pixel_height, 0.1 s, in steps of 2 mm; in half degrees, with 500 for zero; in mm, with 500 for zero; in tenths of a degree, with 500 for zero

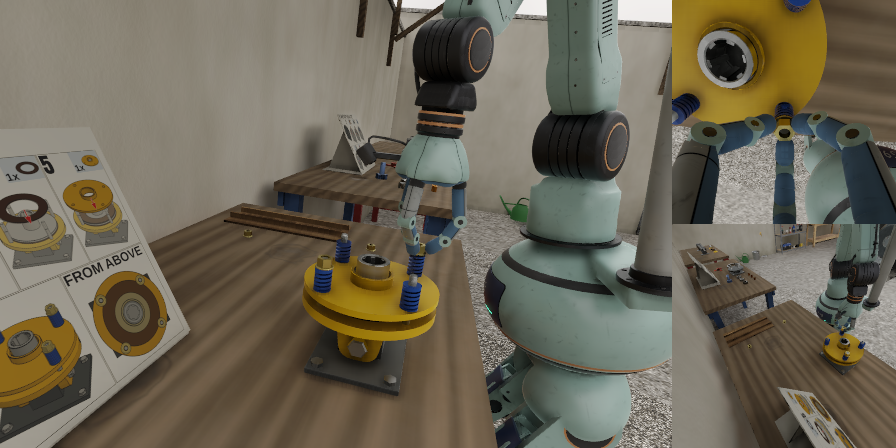R 137 171 533, 1 100 1, 62 -1 78, 17, tips 0 -17 145, 14 8 146, -13 8 145. Base. Camera 1145, 3 28 96, 99 -11 0

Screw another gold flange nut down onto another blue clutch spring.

R419242487500498500501i500499500m500500500 B500500500
